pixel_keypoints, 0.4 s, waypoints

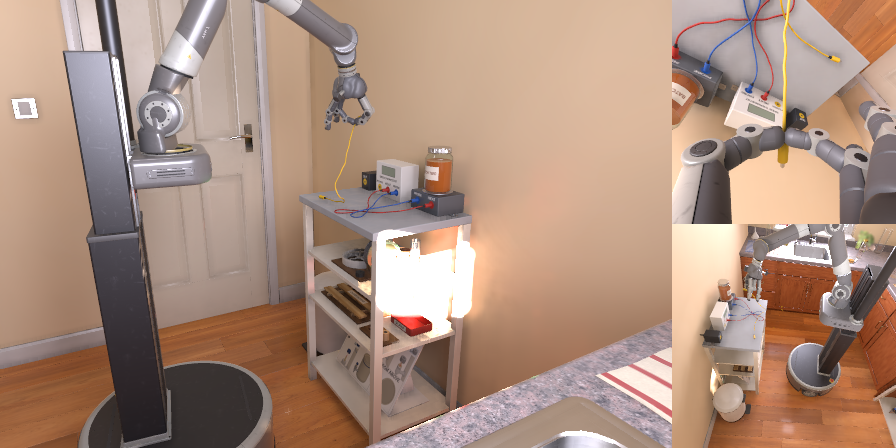R 67 -345 1571, 17 78 61, -86 -19 48, 0, tips 0 -11 158, 30 95 176, 0 10 160, -30 94 177. Base. Camera 1292, -1 -95 -30

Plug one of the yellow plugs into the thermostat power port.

R508335525516384517512384518t500507495i500500500m500488492r500500500 B500500500
